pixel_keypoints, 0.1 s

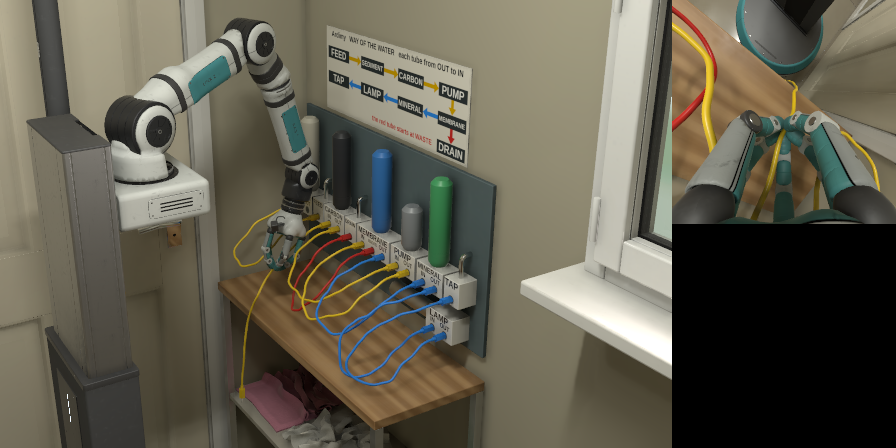R -158 107 2463, -28 94 18, -29 -26 92, 7, tips 0 -12 145, 11 -3 145, 6 9 145, -8 10 145, -11 -3 145. Base. Camera 1956, -1 -93 -38

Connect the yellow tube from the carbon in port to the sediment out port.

R450501494437567492434565489t500500500i499500500m500499500r501499500l501500500 B500500500
